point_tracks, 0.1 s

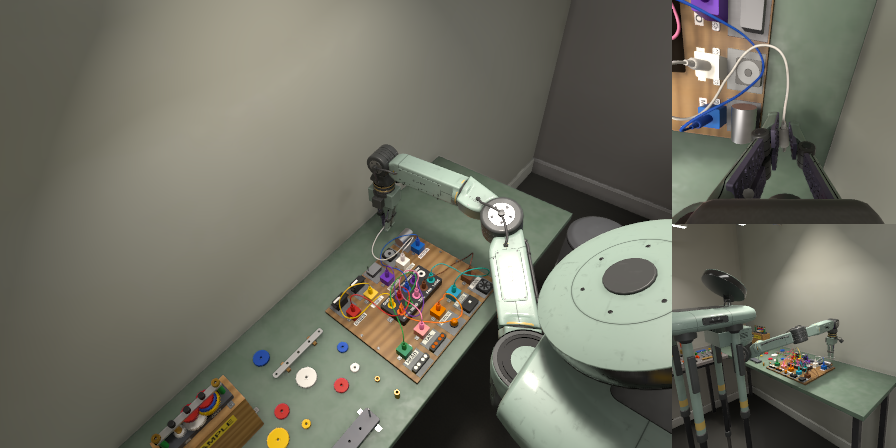R 158 -6 1408, 11 69 71, -81 -35 47, 12. Base. Camera 1129, -14 -67 -73
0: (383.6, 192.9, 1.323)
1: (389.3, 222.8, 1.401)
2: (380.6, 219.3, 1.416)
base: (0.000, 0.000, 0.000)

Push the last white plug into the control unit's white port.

0: (382.6, 180.1, 1.294)
1: (389.0, 211.8, 1.369)
2: (379.5, 211.1, 1.377)
